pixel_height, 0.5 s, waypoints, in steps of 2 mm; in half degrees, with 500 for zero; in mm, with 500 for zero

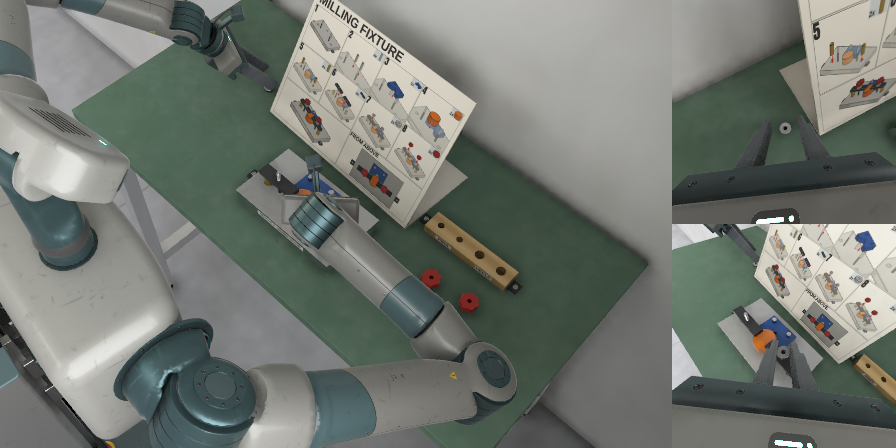R -5 1158 799, 3 75 66, 100 0 -5, 22. L -136 1228 1186, 56 80 24, 40 0 -92, 46. Camera 2124, 1 84 54, 100 -2 0

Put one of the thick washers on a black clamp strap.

R323201481500500500479 L265074448
